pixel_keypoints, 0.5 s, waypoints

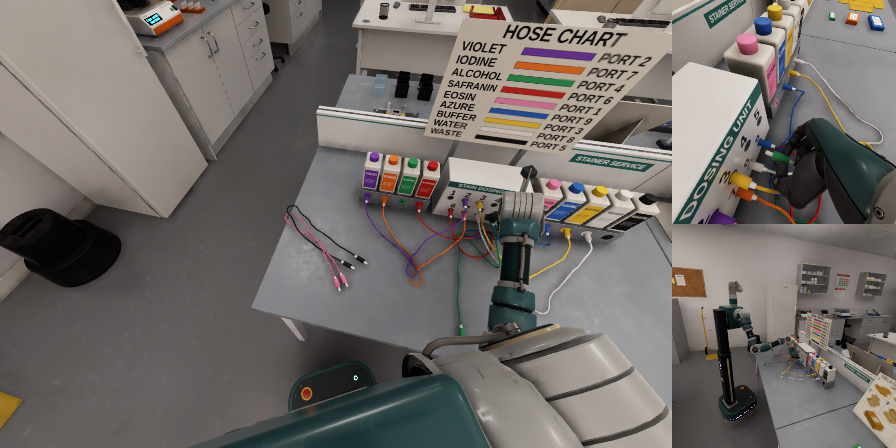R 479 -5 737, -14 3 99, 92 36 12, 1, tips 19 35 106, 18 57 108, 7 45 63, -10 43 56, -22 42 51. Base. Head -15 56. Camera 1514, 0 -56 -83

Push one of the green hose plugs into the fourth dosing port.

R690486513652488511655491510t501507497i501493497m500500500r500500500l500500500 B500500500
